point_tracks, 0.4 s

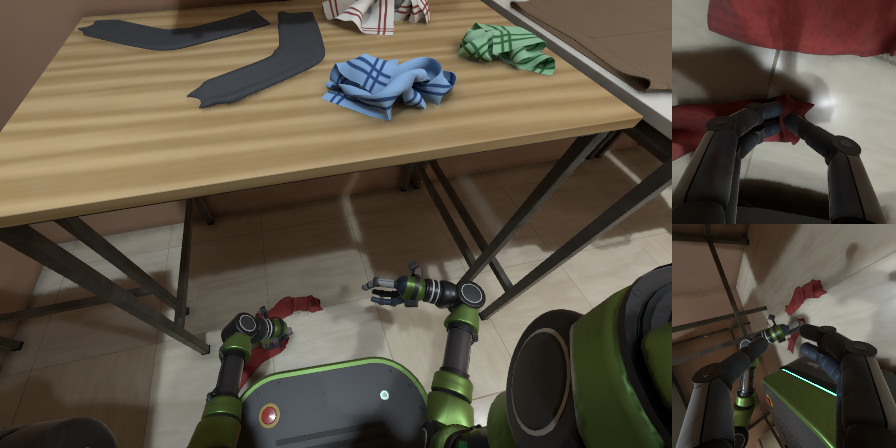R 101 187 801, -80 18 57, 56 58 59, 34, tips 0 -26 145, 12 25 147, -12 25 147. L -195 395 980, 1 58 81, 91 -35 24, 2, tips 0 8 142, 12 -11 144, -12 -10 144. Base. Head -9 54. Camera 1043, 0 -58 -81
0: (412.5, 288.1, 0.732)
1: (366.5, 286.1, 0.785)
2: (375.9, 294.7, 0.817)
3: (0.000, -0.026, 0.145)
4: (0.012, 0.025, 0.147)
5: (-0.012, 0.025, 0.147)
10: (271.1, 329.3, 0.882)
11: (280.7, 337.9, 0.983)
12: (274.6, 340.7, 0.977)
13: (0.000, 0.008, 0.142)
14: (0.012, -0.011, 0.144)
15: (-0.012, -0.010, 0.144)
base: (0.000, 0.000, 0.000)
head: (-0.152, 0.951)

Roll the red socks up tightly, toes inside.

0: (412.5, 288.1, 0.733)
1: (366.5, 286.1, 0.785)
2: (375.9, 294.7, 0.817)
10: (270.0, 327.9, 0.871)
11: (279.7, 336.9, 0.971)
12: (274.0, 339.5, 0.966)
14: (0.012, -0.008, 0.144)
15: (-0.012, -0.008, 0.144)
head: (-0.152, 0.949)
